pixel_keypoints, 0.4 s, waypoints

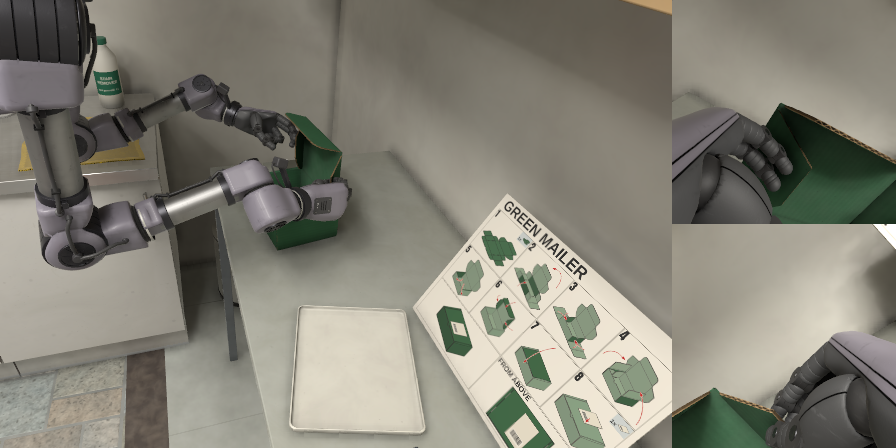R -9 -89 1050, 5 -31 95, 100 9 -2, 0, tips 15 41 125, 21 55 125, 5 54 124, -12 43 56, -28 40 50. L -134 -201 1190, 54 76 -35, -78 31 -54, 45, tips 15 -18 124, 24 -81 123, 5 -75 126, -11 -40 66, -27 -38 59. Base. Camera 722, 7 -81 -59

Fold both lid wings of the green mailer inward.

R492459501491437501500438501t501518493i499491497m500492496r500500500l500499501 L422328500433383499457373502t500500500i500501502m500501500r500500500l500500500 B500500500
